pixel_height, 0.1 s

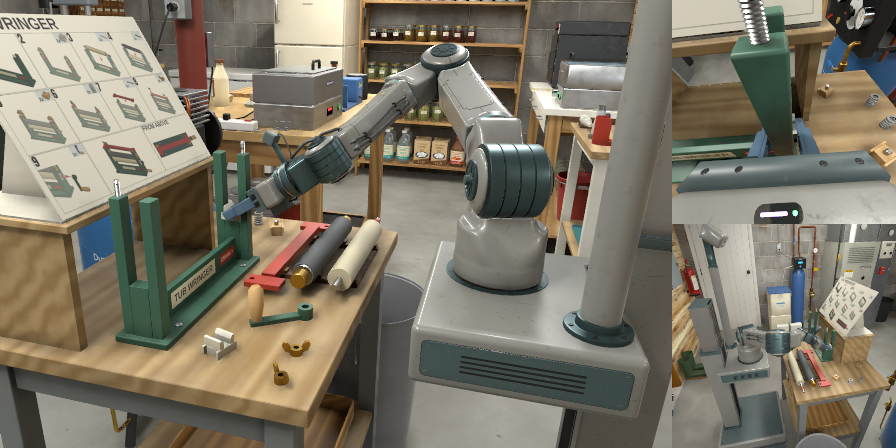R -193 351 1041, -82 53 22, 26 1 96, 32. Base. Camera 461, 1 34 94, 100 -2 0

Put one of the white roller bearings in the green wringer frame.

R234210110500500500499 B500500500
